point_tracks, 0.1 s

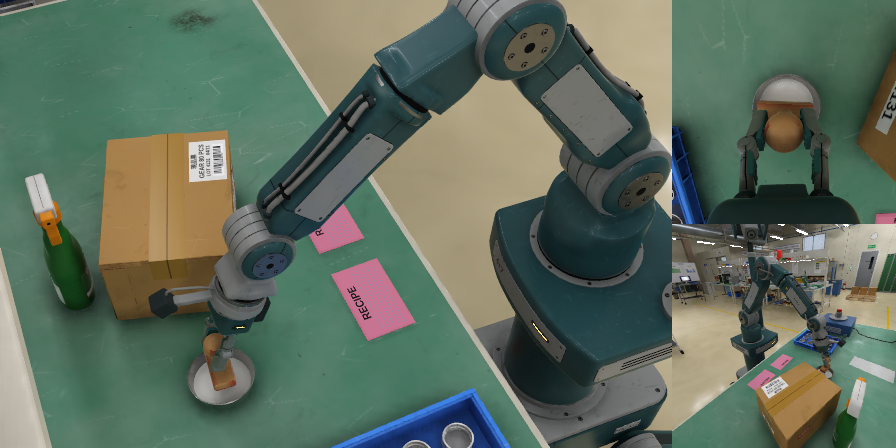R -156 162 1105, -35 71 62, -39 -70 59, 29. Camera 1038, 0 -64 -77
0: (238.6, 287.6, 1.031)
1: (218.6, 365.1, 1.090)
2: (206.7, 334.9, 1.119)

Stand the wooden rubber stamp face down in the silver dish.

0: (238.6, 290.1, 1.036)
1: (217.6, 364.0, 1.099)
2: (208.0, 339.8, 1.122)
